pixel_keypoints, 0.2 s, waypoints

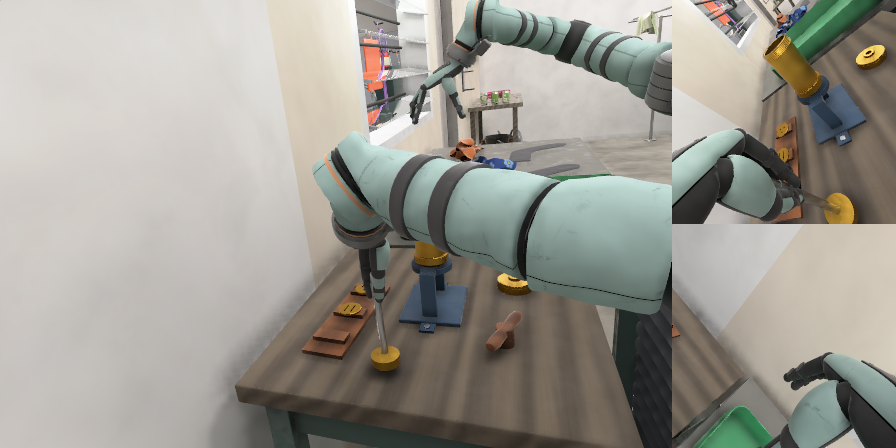R 222 -233 925, 14 94 31, -95 4 32, 81, tips 13 -10 103, 18 89 104, 3 90 105. L 55 89 565, 15 94 31, 5 31 -95, 1, tips 13 -33 104, 18 -45 105, 3 -47 106. Camera 391, -14 -94 -31

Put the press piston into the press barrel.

R596252500624335500577343500 L526433481539570486536563479t500492498i500505498m500504498
